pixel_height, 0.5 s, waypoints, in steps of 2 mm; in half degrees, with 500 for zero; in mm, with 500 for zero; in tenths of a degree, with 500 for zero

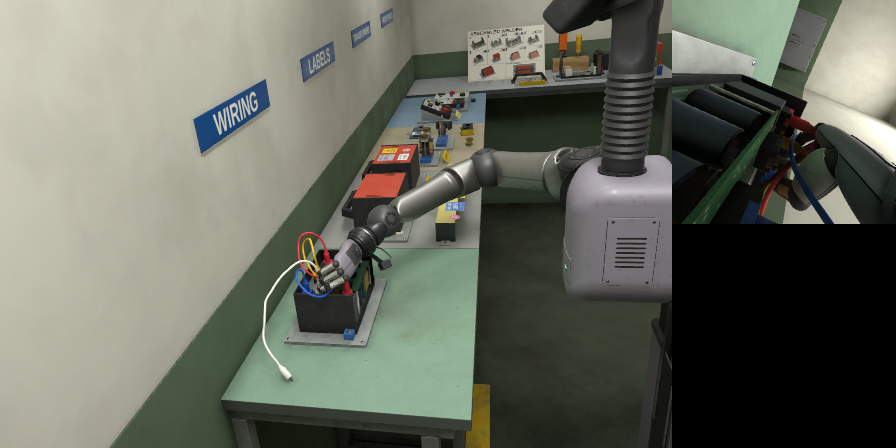R -107 576 1005, -88 48 -3, -3 -13 -99, 0, tips 11 32 90, 15 49 93, 5 39 52, -9 36 47. Base. Camera 1523, -5 40 91, 99 12 0

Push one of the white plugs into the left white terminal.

R317289470501499501501t508523481i507472477m500499501r500499501 B500500500
